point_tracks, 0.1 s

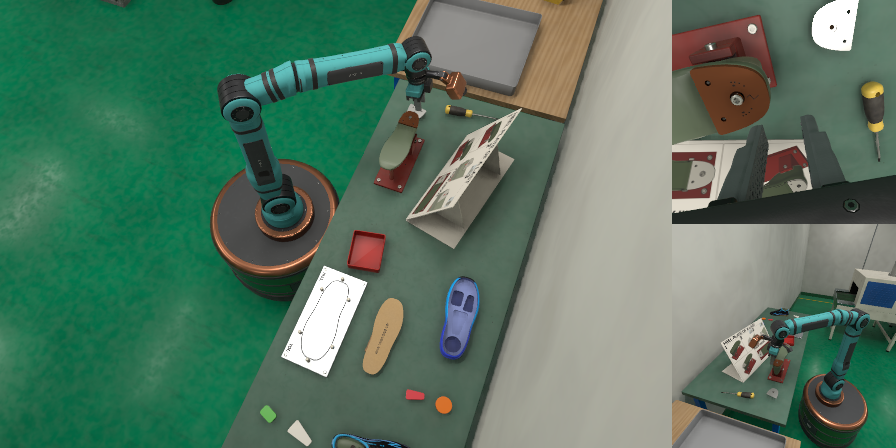R 288 -413 1714, 21 45 86, 38 -86 36, 29. Base. Camera 1588, -9 -43 -90
0: (416.6, 77.6, 1.610)
1: (416.9, 107.9, 1.705)
2: (421.4, 96.9, 1.723)
base: (0.000, 0.000, 0.000)

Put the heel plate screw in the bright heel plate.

0: (411.8, 84.7, 1.600)
1: (408.1, 113.9, 1.699)
2: (413.1, 103.0, 1.716)
